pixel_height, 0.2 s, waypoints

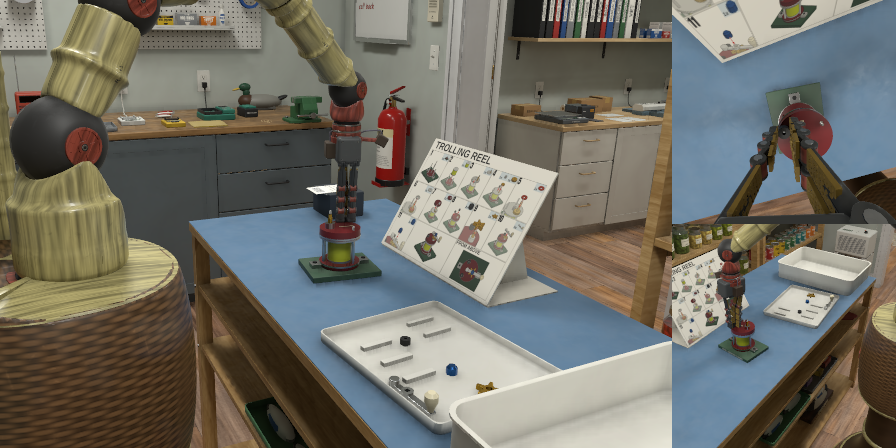R 27 423 1428, 0 100 0, 17 0 -99, 17. Camera 553, 1 30 95, 100 -2 0

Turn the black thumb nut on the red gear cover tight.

R344211131500501500492
